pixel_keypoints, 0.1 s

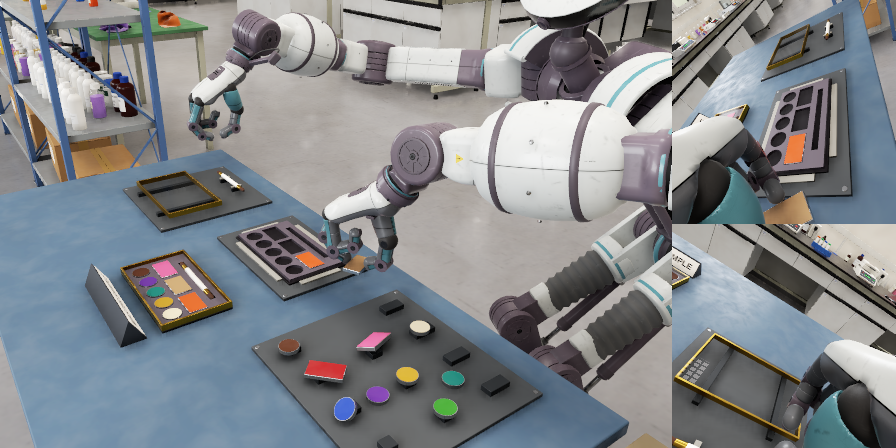R -270 -193 1382, -1 90 44, -88 20 -44, 4, tips 24 41 133, 27 75 135, 8 54 93. L 32 69 996, 0 89 45, 90 20 -38, 12, tips 24 -34 134, 26 -78 136, 9 -55 79. Camera 554, 0 -89 -45

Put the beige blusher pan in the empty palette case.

R377293500387371501374373499t500500500i500500500m500501500 L507452521511552523501549516t501485494i502514494m500500500
